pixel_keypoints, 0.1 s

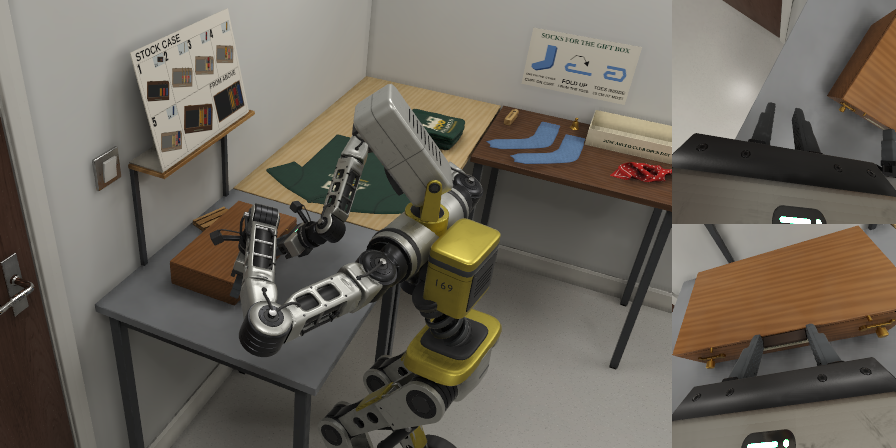R -175 66 1917, -77 27 57, 41 -48 78, 60. L -230 149 1636, -35 76 55, 13 -54 83, 25. Base. Camera 1199, 6 -83 -55

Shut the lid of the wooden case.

R468518500427548497443522503 L415537500 B500500500
